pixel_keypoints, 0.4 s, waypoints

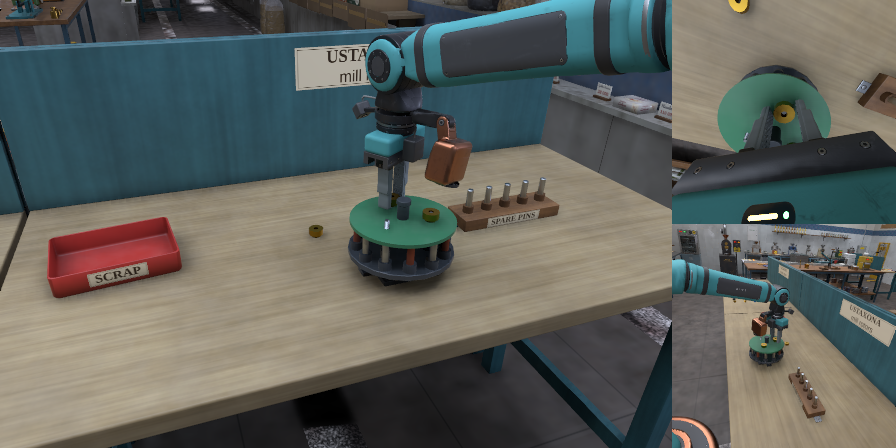R 95 -46 882, 0 88 48, 62 -37 69, 33. Base. Camera 1294, 0 -88 -48

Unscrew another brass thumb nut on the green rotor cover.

R559358500556463511553456489 B500500500
